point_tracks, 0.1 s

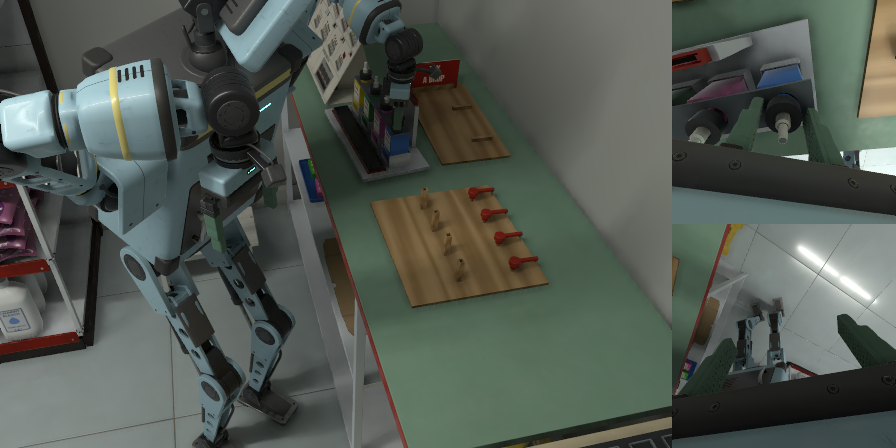R -137 -4 999, 1 75 67, -56 56 -62, 110. L 162 -272 1717, 0 74 67, -13 66 -74, 45. Base. Camera 1091, 0 -75 -67
0: (236.1, 155.5, 0.919)
1: (271.1, 197.3, 1.039)
2: (215.9, 244.9, 0.959)
10: (400.3, 77.4, 1.637)
11: (396.4, 125.4, 1.693)
12: (398.0, 111.8, 1.741)
base: (0.000, 0.000, 0.000)

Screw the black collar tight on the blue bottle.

0: (236.2, 155.7, 0.919)
1: (271.2, 197.4, 1.039)
2: (216.0, 245.0, 0.959)
10: (400.3, 77.5, 1.637)
11: (396.8, 121.2, 1.708)
12: (397.4, 116.0, 1.726)
